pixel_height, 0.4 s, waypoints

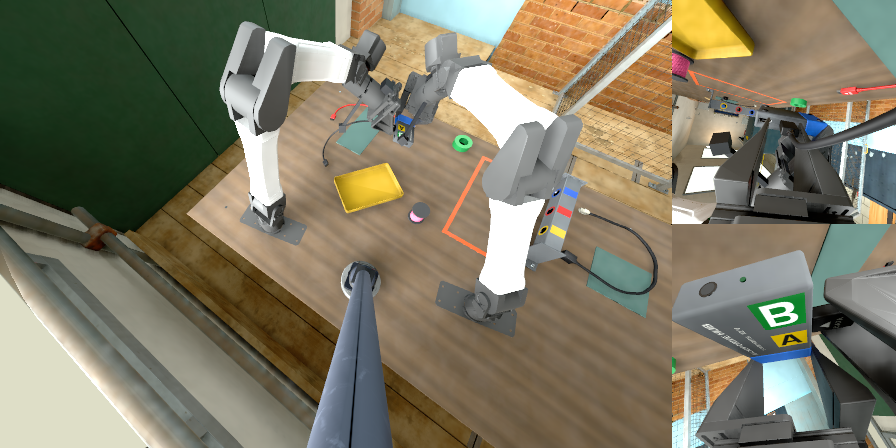R 221 525 584, -8 79 61, -94 -27 23, 60. L 163 513 534, 81 57 -13, 15 2 99, 36. Camera 621, 0 92 39, 100 0 0

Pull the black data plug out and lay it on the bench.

R405118095500500500495 L390126109500499498500
